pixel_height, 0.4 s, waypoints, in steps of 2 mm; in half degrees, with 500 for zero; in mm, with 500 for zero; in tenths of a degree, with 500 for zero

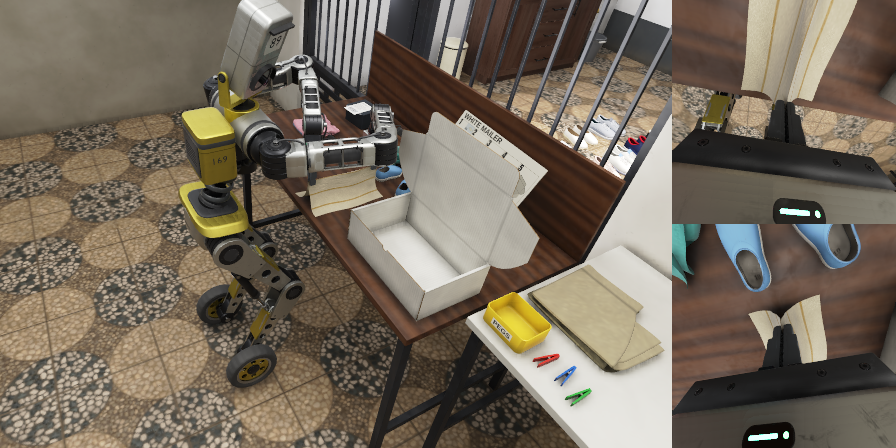R 211 947 1462, 0 100 0, 49 0 -87, 2. L -6 947 1339, 3 100 -5, 49 -6 -87, 2. Base. Camera 1824, 5 64 76, 100 -8 0

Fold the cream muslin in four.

R374154461500500500499 L312170460494500497498 B500500500
